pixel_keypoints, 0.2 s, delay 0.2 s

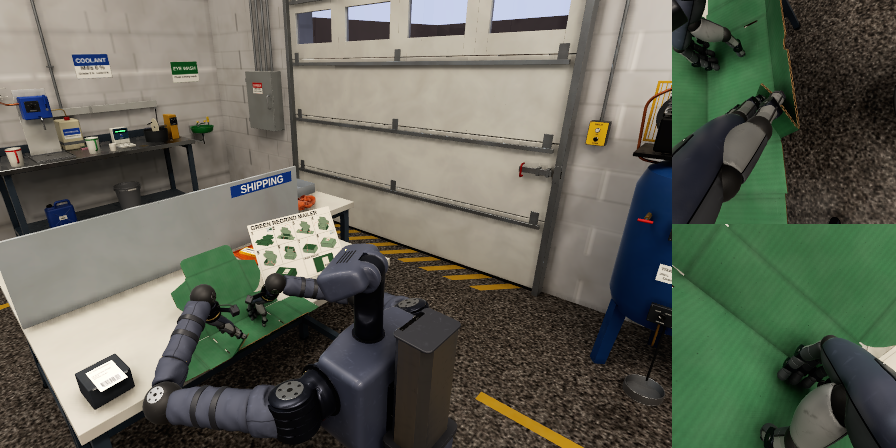R -295 366 1542, 1 93 38, -73 -25 63, 50, tips 15 15 124, 21 79 125, 4 82 125, -13 85 121, -28 87 109. L -364 409 1293, -11 99 4, -34 0 -94, 30, tips 56 -104 74, 27 -145 95, 4 -153 101, -17 -145 97, -40 -123 85. Base. Camera 1739, -2 -92 -38

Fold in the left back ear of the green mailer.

R419605503429651501417639505t500496501i500504500m500502500r500501500 L369647467366704484374696478t500500500i500502502m500500500r499501500l500500500 B500500500
